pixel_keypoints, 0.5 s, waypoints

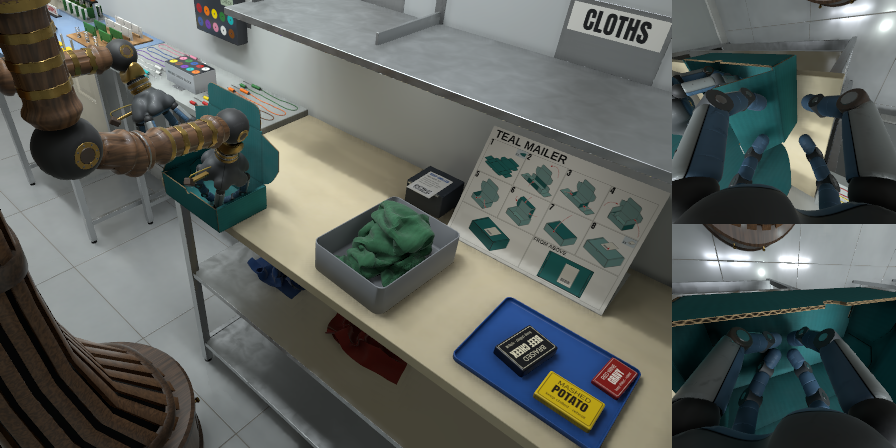R -320 -73 1456, -27 55 79, 1 -82 57, 19, tips 0 -19 178, 20 0 179, 0 20 179, -20 0 179. L -446 -209 1497, 42 83 35, -90 36 23, 76, tips 0 47 179, 47 0 178, 0 -48 179, -48 0 179. Base. Camera 1733, 4 -79 -61

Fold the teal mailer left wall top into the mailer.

R388422502382474500384452505t500486506i500500500m500500500r500500500 L332355487336420497369404499t500500500i503499501m499500500r500500500 B500500500
